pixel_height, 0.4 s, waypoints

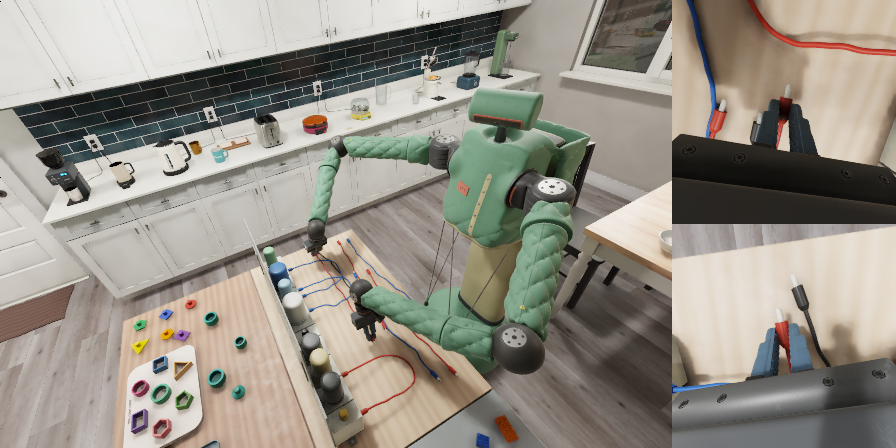R -223 1080 1128, -18 95 24, 83 2 55, 13. L 23 1080 644, 11 95 -29, -91 -2 -41, 13. Base. Camera 1120, -7 62 78, 99 10 0

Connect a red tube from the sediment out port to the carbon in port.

R333247094488468498487 L370339084508535509487 B500500500
